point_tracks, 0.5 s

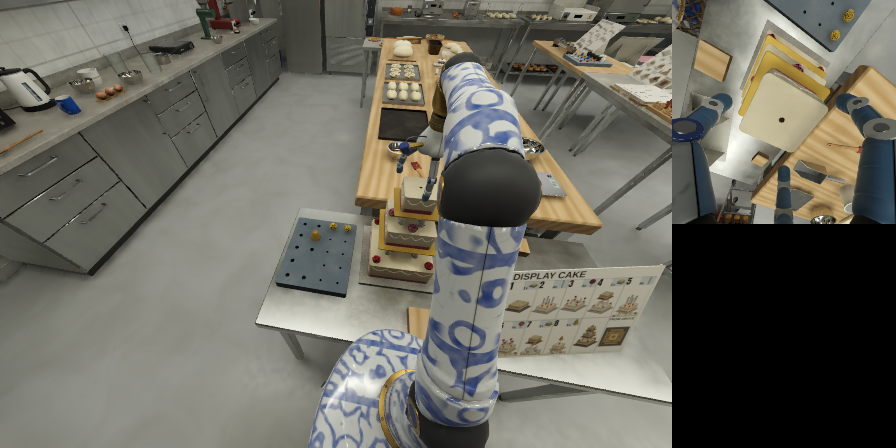R 242 -125 638, 1 65 76, 15 -76 64, 126, tips 0 -71 147, 62 35 147, -62 36 147. Base. Camera 800, 0 -65 -76
0: (436.8, 137.4, 0.546)
1: (425.1, 195.7, 0.591)
2: (420.2, 162.2, 0.685)
3: (0.000, -0.071, 0.147)
4: (0.062, 0.035, 0.147)
5: (-0.062, 0.036, 0.147)
base: (0.000, 0.000, 0.000)

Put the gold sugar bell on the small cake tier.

0: (421.8, 130.8, 0.542)
1: (411.0, 186.8, 0.595)
2: (408.1, 159.6, 0.672)
3: (0.000, -0.058, 0.147)
4: (0.049, 0.028, 0.147)
5: (-0.049, 0.028, 0.147)
